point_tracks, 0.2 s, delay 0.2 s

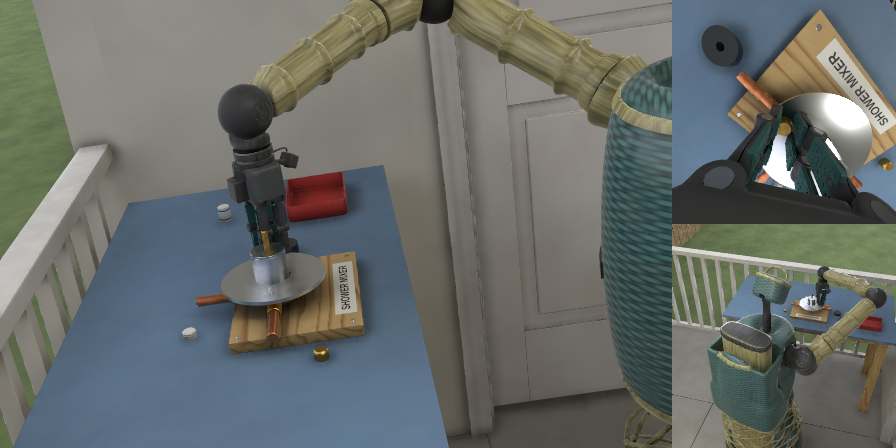R -108 34 1525, 15 91 40, 49 28 -83, 17. Base. Camera 702, -15 -91 -39
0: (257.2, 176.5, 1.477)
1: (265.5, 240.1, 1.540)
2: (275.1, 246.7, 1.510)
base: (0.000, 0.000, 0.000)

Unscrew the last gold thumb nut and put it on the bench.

0: (256.5, 175.0, 1.476)
1: (263.9, 242.4, 1.526)
2: (275.4, 241.7, 1.521)
